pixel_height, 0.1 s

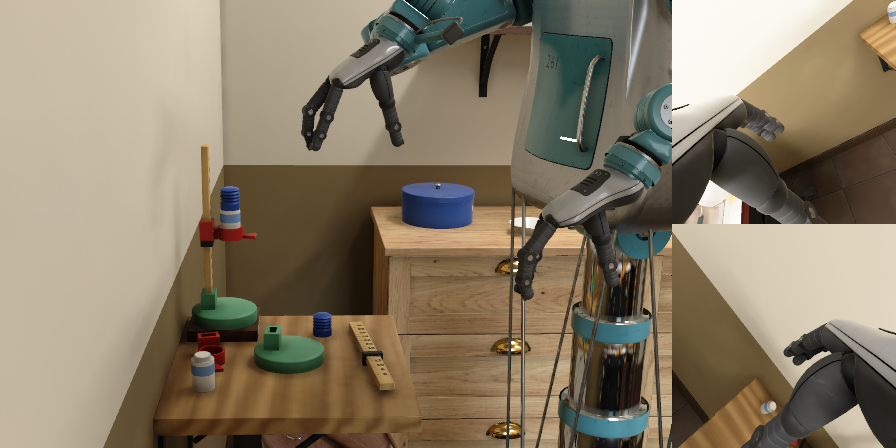R 29 193 1226, 0 100 0, -96 0 -29, 96, tips 15 -12 123, 21 106 124, 4 106 125. L 276 327 1026, 0 100 0, 96 0 29, 96, tips 15 12 123, 21 -106 124, 4 -106 125. Base. Camera 610, 0 25 97, 100 -1 0

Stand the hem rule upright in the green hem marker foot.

R355138417500500500500 L567279284500500500500 B501528515
